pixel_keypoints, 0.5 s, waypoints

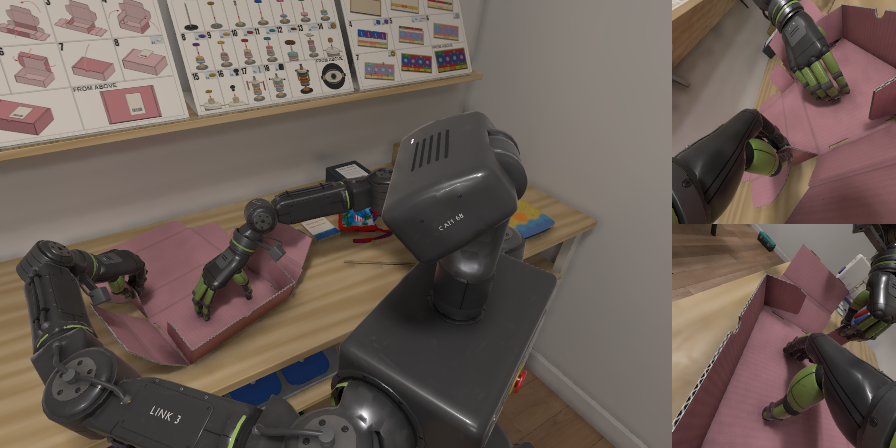R -246 183 955, -5 82 56, -79 31 -52, 91, tips 15 -6 124, 21 99 125, 4 101 125, -13 100 122, -28 100 105. L -433 147 906, -9 68 73, -55 57 -60, 0, tips 13 -39 124, 19 -50 124, 5 -53 125, -12 -56 122, -27 -50 109. Base. Camera 1466, 2 -82 -57

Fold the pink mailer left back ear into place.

R387565508411612503373639512t502508501i500500500m500502501r500500500l500500500 L284550494294607493305594497t506470486i501514493m500508496r501506498l500500500 B500500500
